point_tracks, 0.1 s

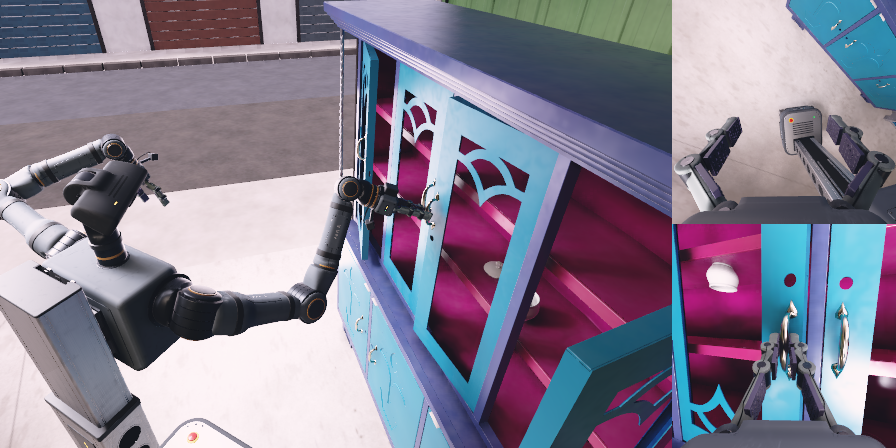R 246 -30 1143, 94 28 20, 0 -56 83, 11. L -609 -72 1398, 30 71 63, 82 14 -55, 106. Camera 1835, 0 -83 -56
0: (383.9, 199.5, 1.120)
1: (424.5, 215.2, 1.130)
2: (422.5, 209.2, 1.156)
10: (134.1, 173.8, 1.322)
11: (166.8, 203.8, 1.363)
12: (145.1, 199.7, 1.432)

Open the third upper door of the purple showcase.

0: (371.7, 203.2, 1.104)
1: (412.9, 220.2, 1.110)
2: (411.9, 214.5, 1.133)
10: (134.0, 173.8, 1.321)
11: (166.7, 203.8, 1.362)
12: (145.1, 199.7, 1.432)
